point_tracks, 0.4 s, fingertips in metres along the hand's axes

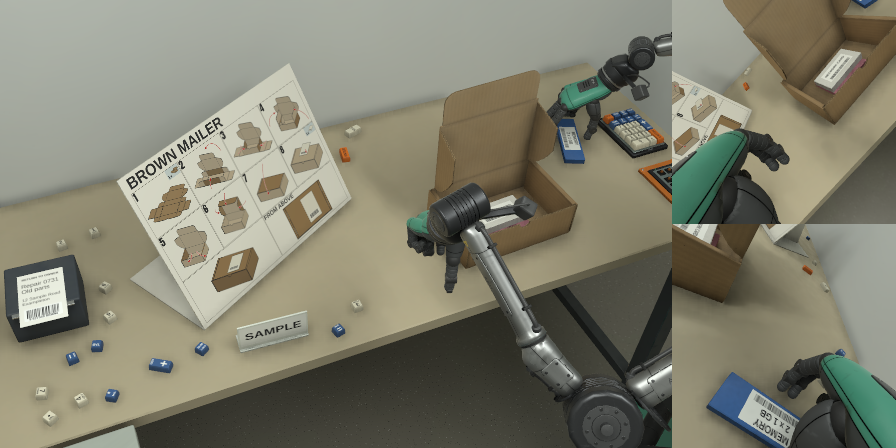R 507 -196 1707, 0 72 70, -100 -3 2, 61, tips 15 9 125, 24 84 126, 6 85 125, -10 40 66, -21 39 60. L 169 66 1255, 3 78 63, 15 62 -77, 71, tips 15 -4 125, 24 -89 125, 7 -90 125, -10 -40 66, -22 -39 60. Base. Camera 1089, 0 -71 -70
0: (581.1, 86.5, 1.624)
1: (587.7, 133.2, 1.707)
2: (550.2, 132.4, 1.708)
3 thumb: (0.015, 0.009, 0.125)
4 index: (0.024, 0.084, 0.126)
5 middle: (0.006, 0.085, 0.125)
6 ring: (-0.010, 0.040, 0.066)
7 little: (-0.021, 0.039, 0.060)
10: (445.8, 204.9, 1.180)
11: (448.7, 283.9, 1.220)
12: (434.1, 246.6, 1.290)
13 thumb: (0.015, -0.004, 0.125)
14 index: (0.024, -0.089, 0.125)
15 middle: (0.007, -0.090, 0.125)
16 ring: (-0.010, -0.040, 0.066)
17 little: (-0.022, -0.039, 0.060)
base: (0.000, 0.000, 0.000)

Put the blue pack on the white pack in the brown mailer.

0: (580.4, 89.2, 1.628)
1: (586.9, 135.7, 1.711)
2: (549.4, 134.8, 1.713)
4 index: (0.024, 0.085, 0.126)
5 middle: (0.006, 0.085, 0.126)
6 ring: (-0.010, 0.041, 0.066)
10: (445.8, 205.0, 1.179)
11: (448.7, 284.0, 1.219)
12: (434.0, 246.6, 1.290)
13 thumb: (0.016, -0.003, 0.125)
16 ring: (-0.010, -0.041, 0.065)
17 little: (-0.021, -0.039, 0.059)
